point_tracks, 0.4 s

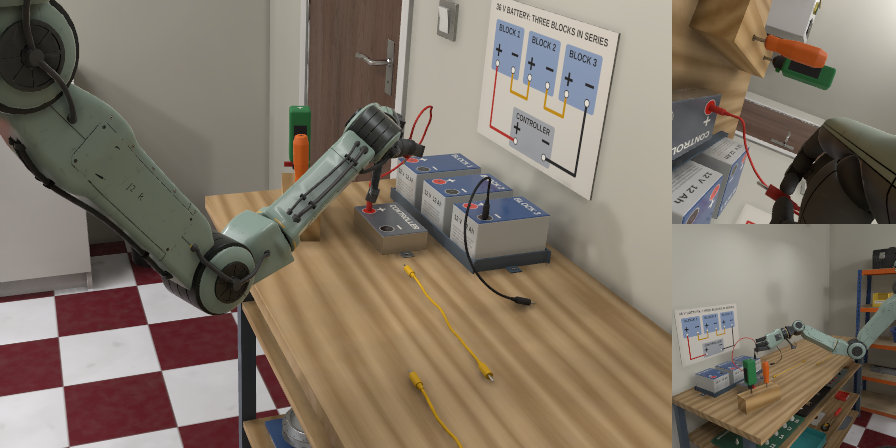R 136 -144 1513, 72 9 69, -63 -36 69, 0, tips 23 43 128, 25 67 130, 8 54 75, -14 53 67. Base. Camera 1530, 4 -91 -40
0: (364.1, 133.9, 1.430)
1: (413.5, 146.0, 1.506)
2: (405.9, 142.8, 1.520)
3: (0.023, 0.043, 0.128)
4: (0.025, 0.067, 0.130)
5: (0.008, 0.054, 0.075)
6: (-0.014, 0.053, 0.067)
base: (0.000, 0.000, 0.000)

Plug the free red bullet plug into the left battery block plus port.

0: (379.8, 138.6, 1.410)
1: (431.0, 151.7, 1.482)
2: (423.4, 148.2, 1.497)
3: (0.025, 0.051, 0.124)
4: (0.027, 0.058, 0.125)
6: (-0.014, 0.052, 0.067)
base: (0.000, 0.000, 0.048)
